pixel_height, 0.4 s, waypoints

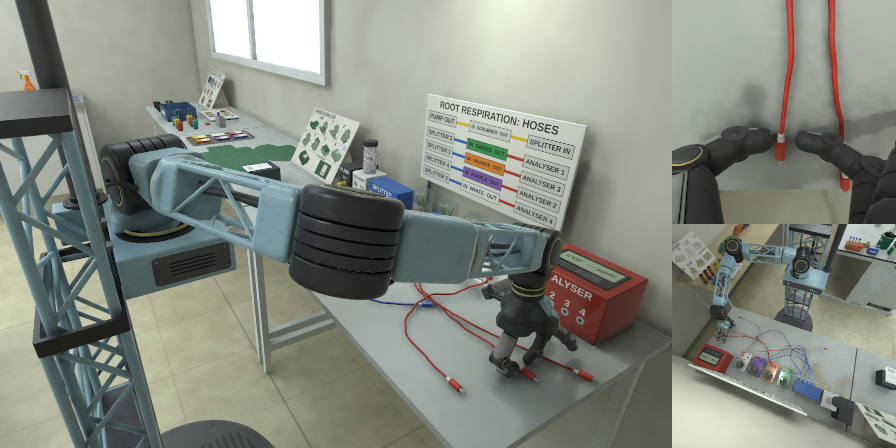R 387 650 671, 9 99 -5, 86 -6 50, 22, tips 0 -24 158, 30 125 157, 0 22 160, -30 125 157. Base. Camera 659, 0 43 90, 100 0 0

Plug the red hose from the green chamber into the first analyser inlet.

R519367003500501500499t500500500i500500500m500500500r500500500 B500500499
